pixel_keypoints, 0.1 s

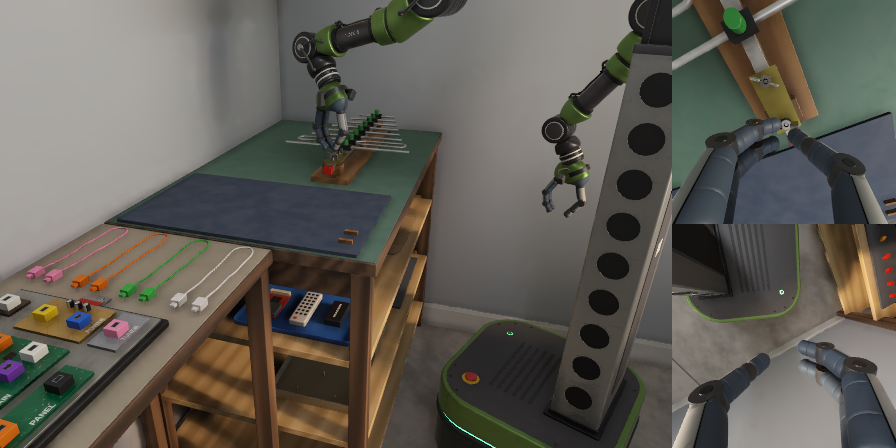R 647 -43 1481, -9 87 49, -76 -38 53, 30, tips 0 -24 146, 12 23 147, -12 23 147. L -11 -202 1292, -1 91 42, 69 31 -65, 7, tips 0 13 146, 12 -12 146, -12 -12 147. Base. Camera 1260, 0 -91 -42

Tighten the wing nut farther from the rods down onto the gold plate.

R734420500727480502713473498t500500501 L494308499498380504491379494t500500500i500501500m500500500 B500500500
